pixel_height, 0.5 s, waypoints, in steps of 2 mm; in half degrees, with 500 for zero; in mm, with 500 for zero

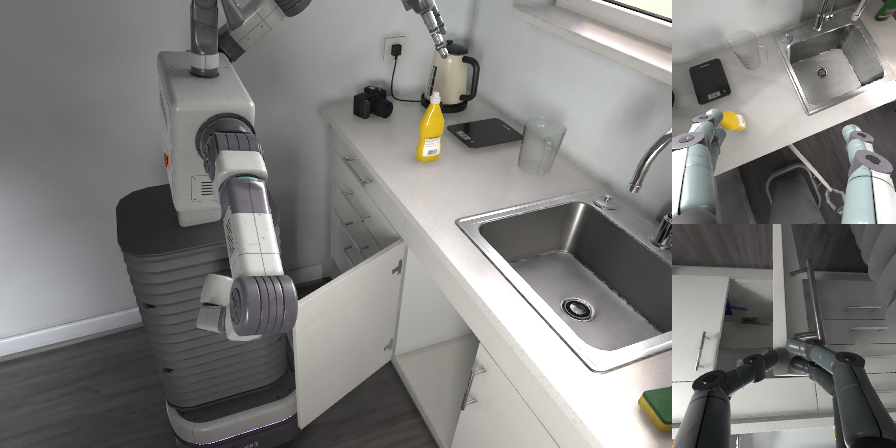R -110 1022 962, 68 65 34, -45 0 89, 8, tips 0 -13 138, 12 10 142, -12 15 144. L 254 385 1240, 51 86 -2, -8 2 -100, 126, tips 0 75 145, 12 -74 147, -12 -74 147. Camera 1736, 1 60 80, 100 -1 0

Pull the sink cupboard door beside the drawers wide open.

R288307357500503500498t500501500i500500500m500498500 L440040676500500500500
